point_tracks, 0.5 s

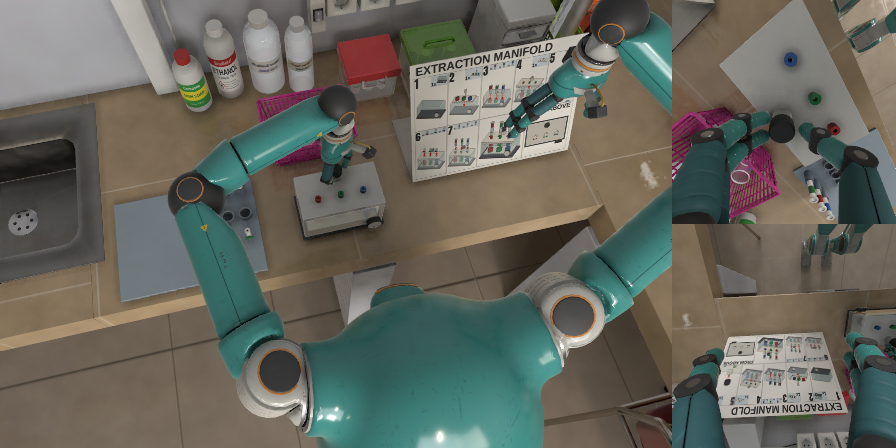R 385 -188 922, -1 40 92, -97 21 -10, 126, tips 0 -75 146, 12 74 147, -12 74 147. L 0 -120 1145, -1 40 92, -42 83 -37, 31, tips 0 25 146, 12 -23 146, -12 -23 147. Base. Camera 1156, 1 -40 -92
0: (580.8, 72.8, 0.812)
1: (588.2, 110.1, 0.929)
2: (512.2, 125.2, 0.914)
3: (0.000, -0.075, 0.146)
4: (0.012, 0.074, 0.147)
5: (-0.012, 0.074, 0.147)
10: (335.6, 139.1, 1.035)
11: (330.1, 177.9, 1.135)
12: (339.7, 159.8, 1.154)
13: (0.000, 0.025, 0.146)
14: (0.012, -0.023, 0.146)
15: (-0.012, -0.023, 0.147)
base: (0.000, 0.000, 0.000)

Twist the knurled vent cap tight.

0: (580.7, 72.9, 0.811)
1: (588.1, 110.2, 0.929)
2: (512.2, 125.3, 0.914)
10: (337.1, 138.7, 1.035)
11: (342.3, 176.9, 1.136)
12: (329.8, 160.3, 1.153)
15: (-0.012, -0.024, 0.147)
